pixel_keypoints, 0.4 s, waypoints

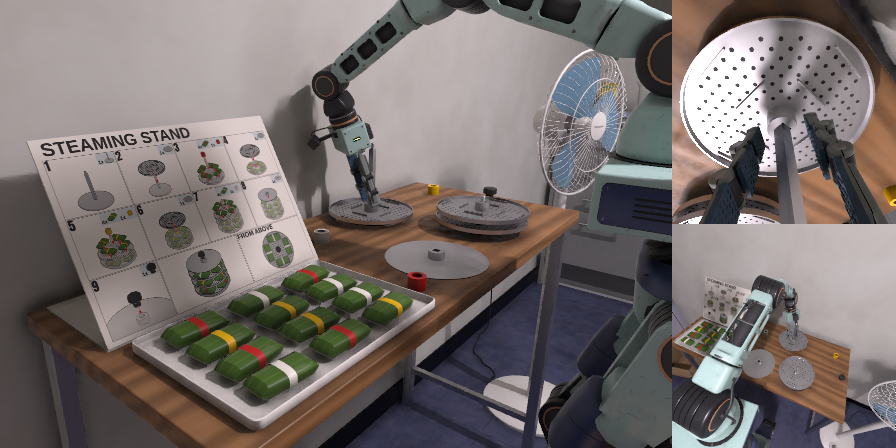R 79 -70 1245, 32 86 40, -33 -30 90, 46. Base. Camera 379, 1 -95 -31

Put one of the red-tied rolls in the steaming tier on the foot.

R517337479538412480527404480 B500501500
